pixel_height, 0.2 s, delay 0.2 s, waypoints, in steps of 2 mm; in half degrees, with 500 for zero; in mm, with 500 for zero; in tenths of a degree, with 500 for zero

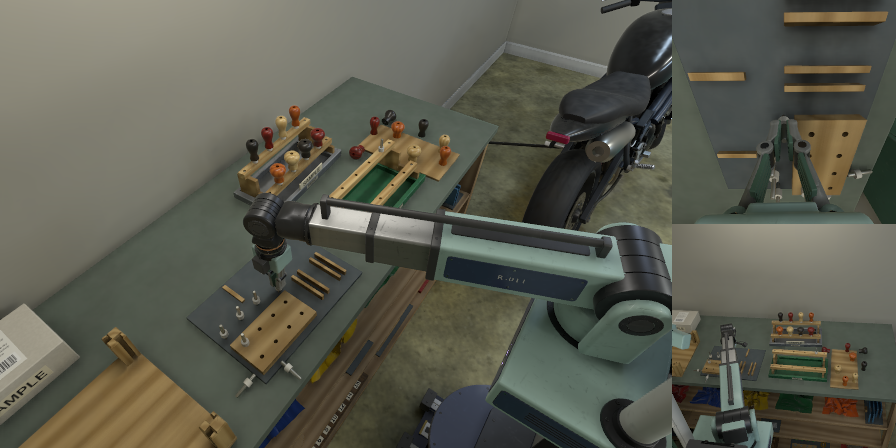R -146 819 564, 0 100 0, 82 0 -58, 7. Base. Camera 1732, -1 74 68, 100 1 0

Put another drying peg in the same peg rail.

R276268479500501500493 B500500500
